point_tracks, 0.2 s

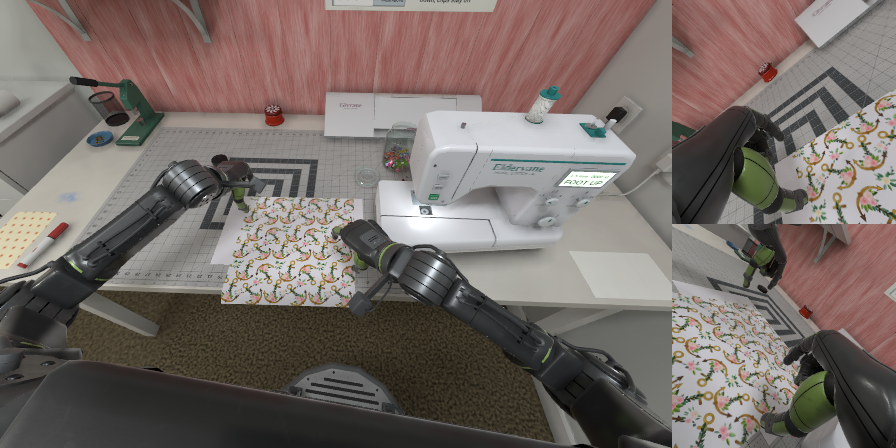R 21 61 570, -23 32 92, -52 -84 17, 44, tips 15 6 124, 15 88 125, 7 43 75, -10 41 66, -21 39 59. L -222 -75 656, 1 44 90, -3 90 -44, 45, tips 15 -6 124, 15 -87 125, 6 -43 75, -10 -40 66, -21 -39 59. Base. Head 8 53. Camera 581, 0 -60 -80
0: (362.4, 235.3, 0.460)
1: (352.1, 263.2, 0.565)
2: (336.9, 238.3, 0.575)
3: (0.015, 0.006, 0.124)
4: (0.015, 0.088, 0.125)
5: (0.007, 0.043, 0.075)
6: (-0.010, 0.041, 0.066)
7: (-0.021, 0.039, 0.059)
10: (229.3, 162.7, 0.548)
11: (245.0, 204.4, 0.642)
12: (249.4, 182.7, 0.670)
13: (0.015, -0.006, 0.124)
14: (0.015, -0.087, 0.125)
15: (0.006, -0.043, 0.075)
16: (-0.010, -0.040, 0.066)
17: (-0.021, -0.039, 0.059)
base: (0.000, 0.000, 0.000)
head: (0.147, 0.928)

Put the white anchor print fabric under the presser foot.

0: (350.3, 215.4, 0.482)
1: (345.8, 249.4, 0.582)
2: (333.3, 225.3, 0.600)
3: (0.015, 0.007, 0.124)
4: (0.014, 0.088, 0.125)
6: (-0.010, 0.041, 0.065)
10: (230.7, 163.7, 0.555)
11: (245.7, 205.6, 0.647)
12: (250.3, 184.7, 0.676)
16: (-0.010, -0.040, 0.067)
head: (0.145, 0.927)
